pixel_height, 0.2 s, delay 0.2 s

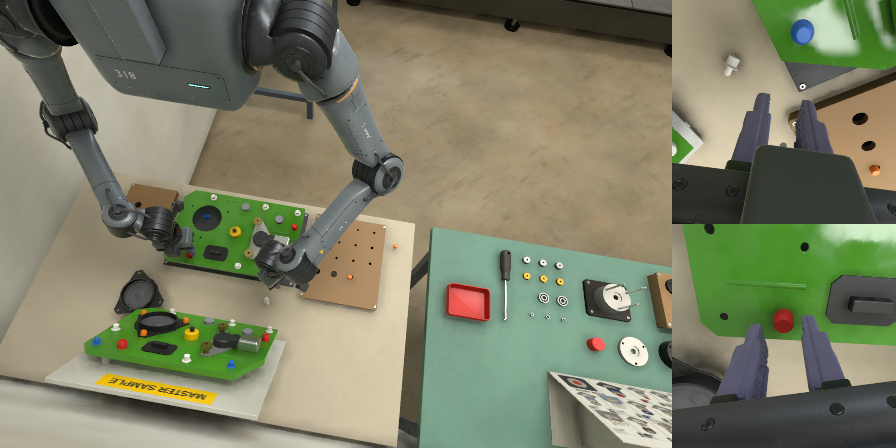R -394 1051 361, 0 100 0, 100 0 9, 31. L -108 1047 277, 0 100 0, 71 0 70, 25. Base. Camera 1135, 5 92 40, 100 -5 0

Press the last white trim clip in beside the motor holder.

R181247112500500500500 L267300052500532501500 B500500500
